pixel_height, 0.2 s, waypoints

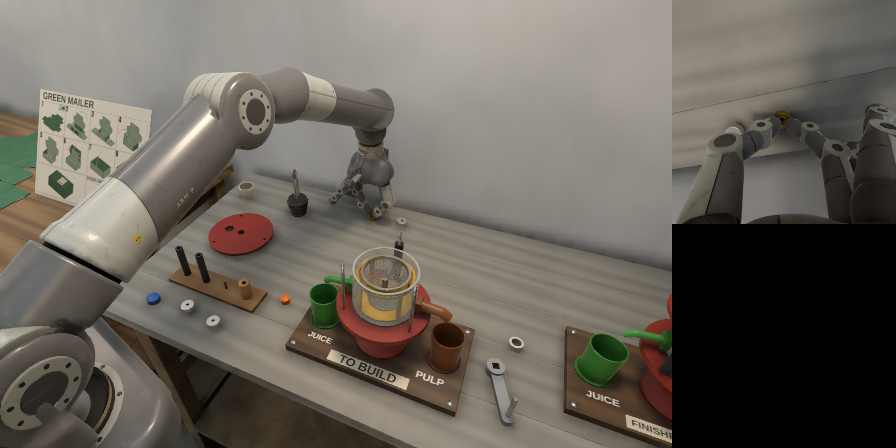R 80 625 863, 5 100 6, -77 0 64, 4, tips 0 -15 176, 30 111 168, 0 12 179, -30 104 172. Base. Camera 658, -2 61 79, 100 3 0

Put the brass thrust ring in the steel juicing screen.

R372201059500500500496t500506498i500501500m500491497r500496502 B500500500
